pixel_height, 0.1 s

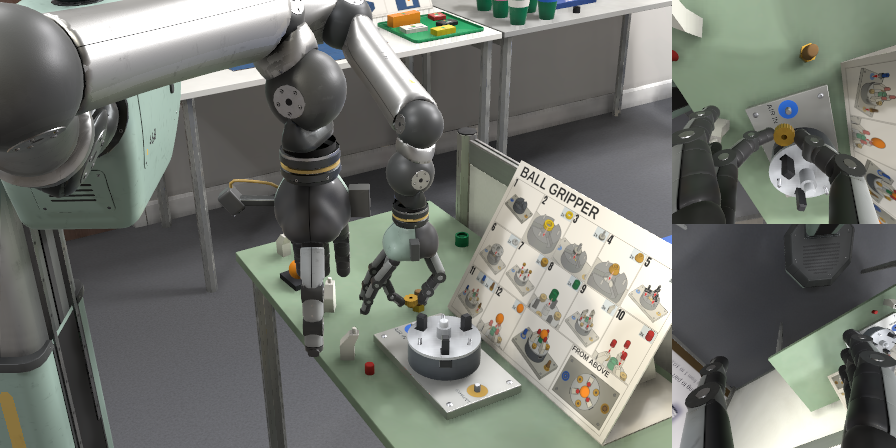R -41 502 792, 0 100 0, 5 0 100, 126, tips 0 -75 145, 23 74 147, 0 74 147, -23 74 147. L 92 808 1271, 0 100 0, 100 0 7, 19, tips 0 20 145, 23 -78 145, 0 -17 146, -23 -81 143. Base. Camera 897, -2 46 89, 100 4 0

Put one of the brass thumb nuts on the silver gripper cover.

R318298395500500500500i500500500 L434295105500513500485t500492497i500500500m500513496r500503501 B500500500
